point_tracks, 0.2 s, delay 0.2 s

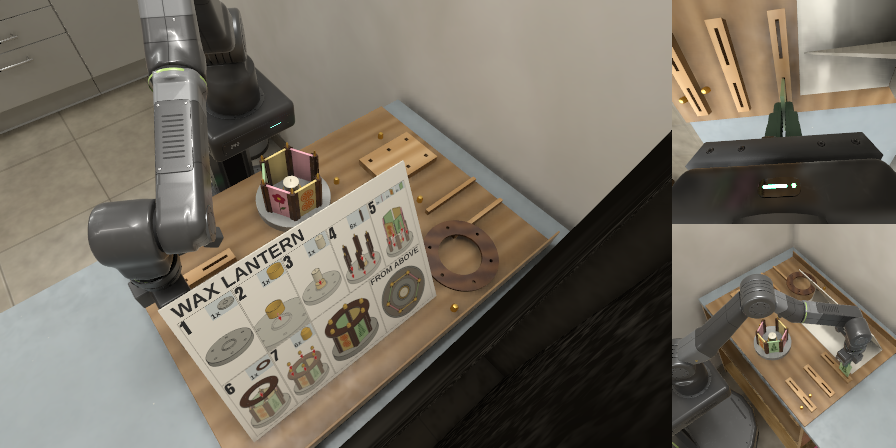R -254 136 678, -1 56 83, 60 67 -44, 4. Base. Camera 760, 1 -56 -83
0: (158.3, 270.8, 0.578)
1: (180.3, 298.7, 0.683)
2: (186.3, 309.4, 0.672)
base: (0.000, 0.000, 0.000)

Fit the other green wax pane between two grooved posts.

0: (194.0, 206.5, 0.574)
1: (214.0, 244.1, 0.679)
2: (213.7, 254.4, 0.668)
